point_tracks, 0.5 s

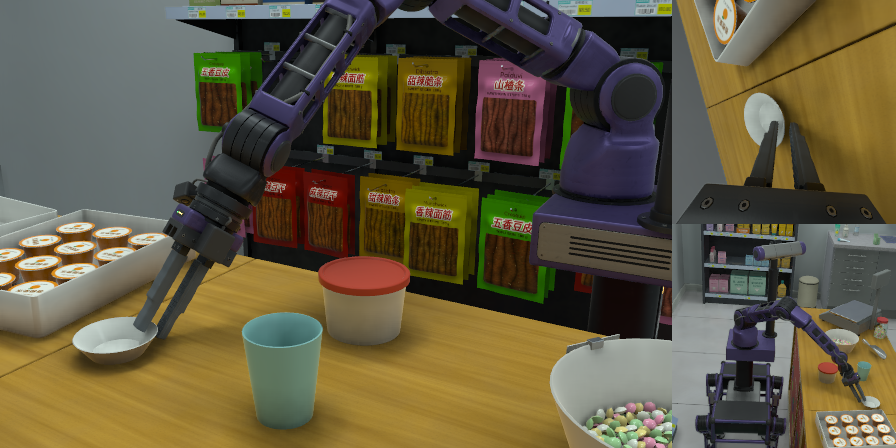R -212 116 791, -48 87 -9, 66 43 62, 16. Camera 361, 0 -96 -29
0: (204.2, 232.9, 0.802)
1: (139.6, 317.5, 0.780)
2: (165.5, 328.0, 0.803)

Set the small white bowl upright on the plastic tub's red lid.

0: (203.9, 233.0, 0.801)
1: (145.0, 319.9, 0.785)
2: (159.5, 325.8, 0.797)
